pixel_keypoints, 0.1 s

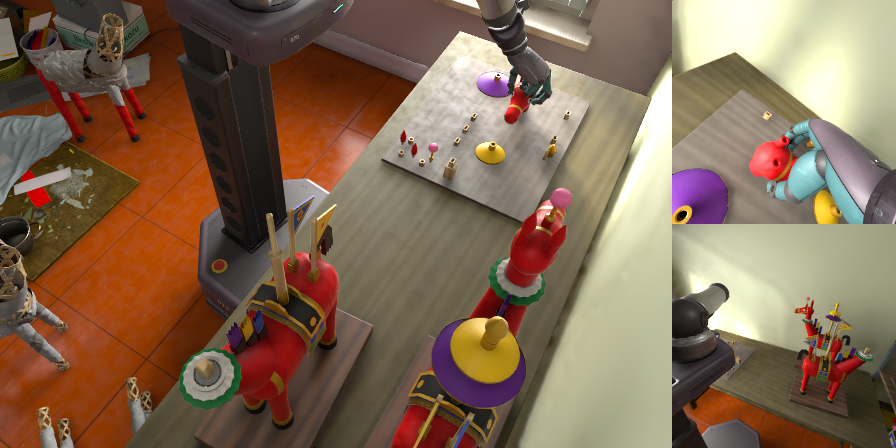R 470 -323 1352, 2 55 83, 85 43 -31, 47, tips 15 12 125, 24 74 125, 6 74 125, -10 42 58, -22 41 52. Base. Camera 1672, 0 -58 -81

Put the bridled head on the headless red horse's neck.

R702241493678295492698306495t500508500i499497499m500496499r500499501l501499501 B500500500
